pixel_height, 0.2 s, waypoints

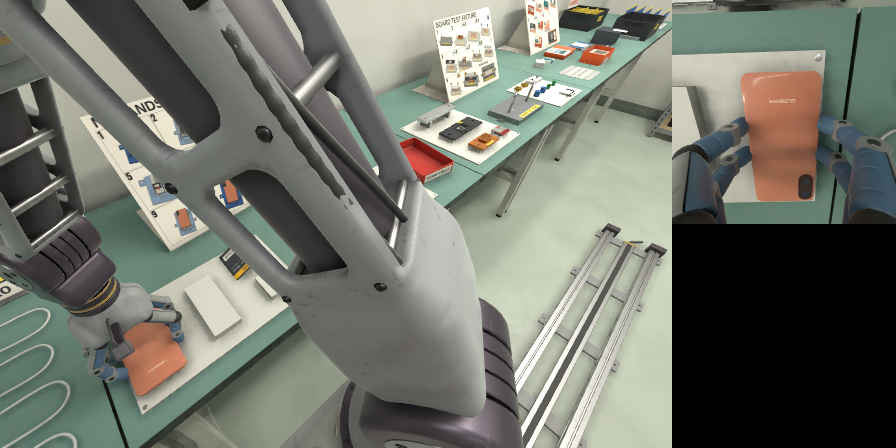R -316 498 217, 0 100 0, -74 0 -67, 69, tips 18 -43 146, 18 41 146, -18 42 146, -18 -43 146. Camera 519, 0 70 71, 100 0 0

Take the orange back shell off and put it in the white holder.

R146345020500500500502t500499500i500501500m500501500r500499500
